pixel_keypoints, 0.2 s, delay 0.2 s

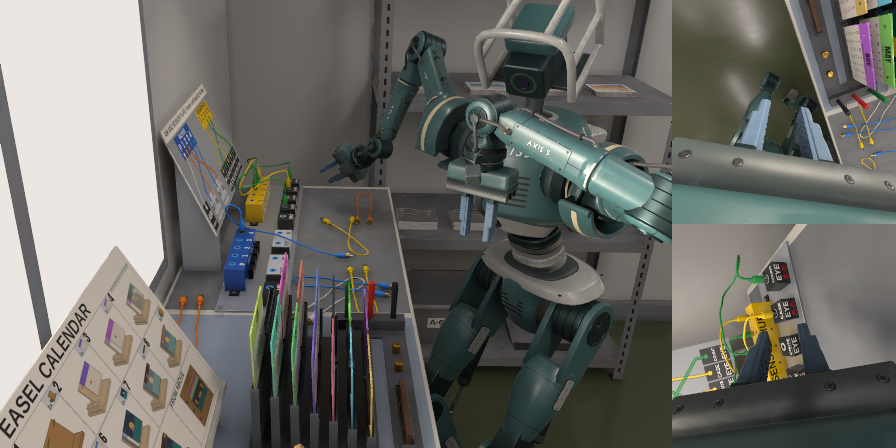R -24 -152 2033, -71 31 63, 59 75 30, 32. L 247 12 1166, -1 91 40, -80 -25 54, 32. Base. Camera 807, 2 -91 -41

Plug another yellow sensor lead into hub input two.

R516407471487422482493445470 L646412500 B500500500
